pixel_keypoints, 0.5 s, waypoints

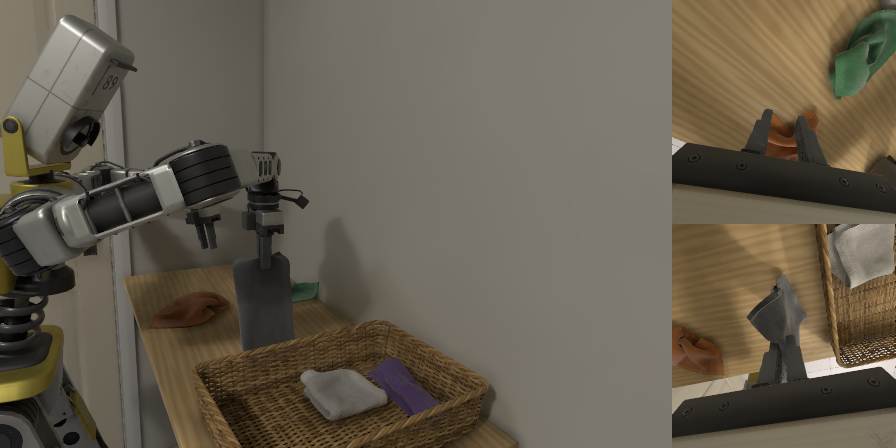R -157 83 981, -3 98 21, 50 20 -85, 8. L -398 65 1400, 16 97 19, 82 -3 -56, 30. Base. Camera 532, 4 -98 -21

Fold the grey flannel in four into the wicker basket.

R424433454424516455428519460 B500500500
